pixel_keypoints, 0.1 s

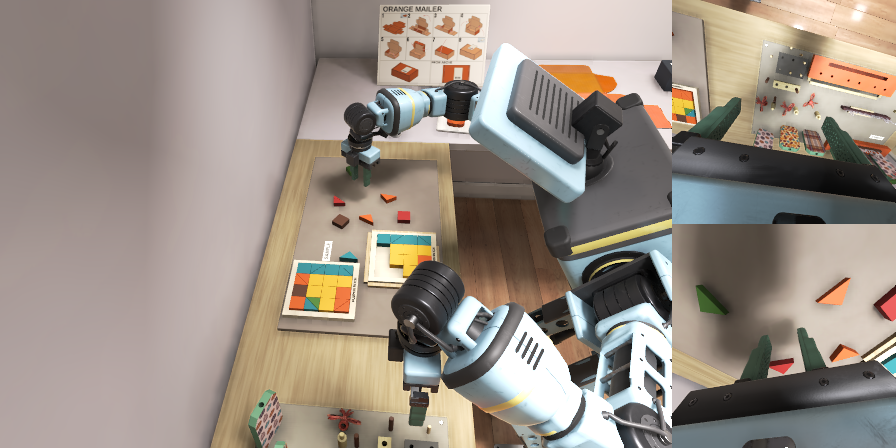R 75 -136 1492, 5 71 70, 72 46 -52, 36. L 122 238 756, 4 71 70, -11 70 -70, 110. Base. Camera 1831, -4 -71 -70

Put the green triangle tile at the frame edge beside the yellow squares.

R517367527510411524526420528 L585667500 B500500500
